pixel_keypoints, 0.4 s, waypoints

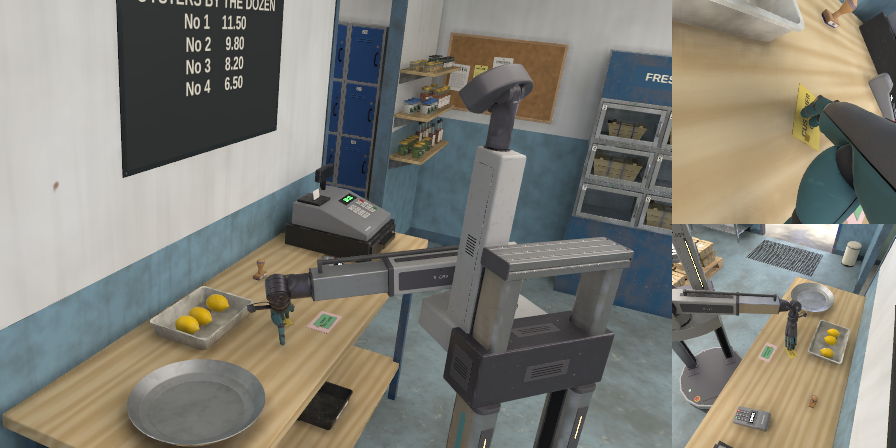R -175 353 1860, 15 95 28, -15 -26 95, 93, tips 14 -36 105, 21 131 99, 4 132 103, -12 132 100, -32 124 76. Camera 1895, 9 -93 -35

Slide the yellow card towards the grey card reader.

R439612505446674504445651504t500500500i500500500m500500500r500500499l500500500
